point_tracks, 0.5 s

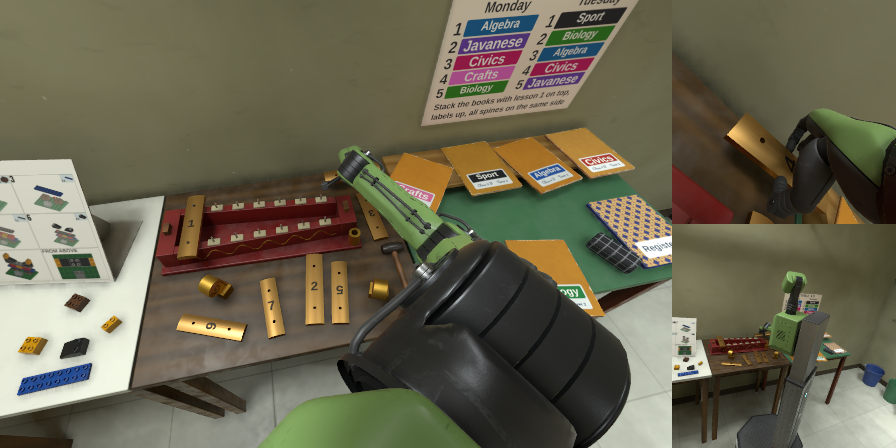R 49 -148 910, 21 34 92, -22 -90 39, 21, tips 17 22 107, 19 71 108, 6 45 63, -10 43 55. Base. Head -46 53. Camera 689, 0 -60 -80
0: (344.2, 151.2, 0.800)
1: (353.2, 179.4, 0.902)
2: (349.9, 167.8, 0.918)
3: (0.017, 0.022, 0.107)
4: (0.019, 0.071, 0.108)
5: (0.006, 0.045, 0.063)
6: (-0.010, 0.043, 0.055)
base: (0.000, 0.000, 0.000)
head: (-0.801, 0.921)

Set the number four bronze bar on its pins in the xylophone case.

0: (368.0, 150.8, 0.731)
1: (368.4, 170.9, 0.848)
2: (363.7, 163.0, 0.852)
3: (0.018, 0.041, 0.099)
4: (0.021, 0.052, 0.099)
5: (0.006, 0.045, 0.064)
6: (-0.010, 0.042, 0.056)
